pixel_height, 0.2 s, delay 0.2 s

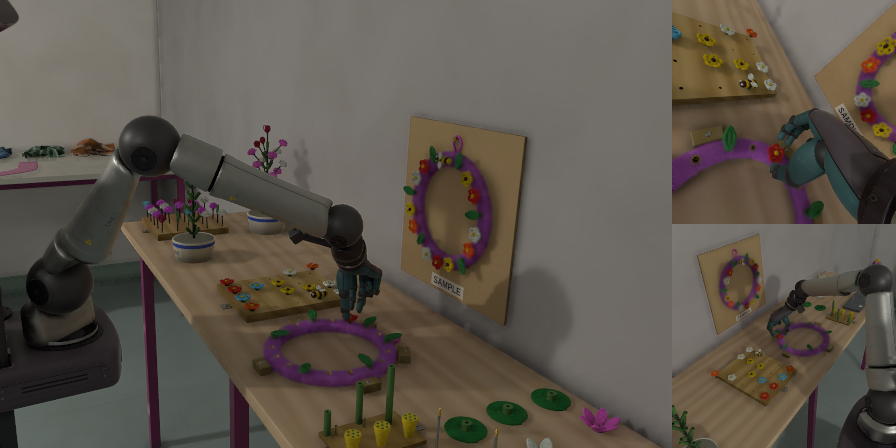R 47 506 1191, 0 100 0, 37 0 93, 36, tips 15 21 124, 24 72 125, 6 72 126, -10 41 61, -22 40 55. Base. Camera 557, 1 26 96, 100 -3 0

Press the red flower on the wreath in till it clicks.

R354304050500500500501t500500500i500500500m500500500r500500503l500500503 B500500500
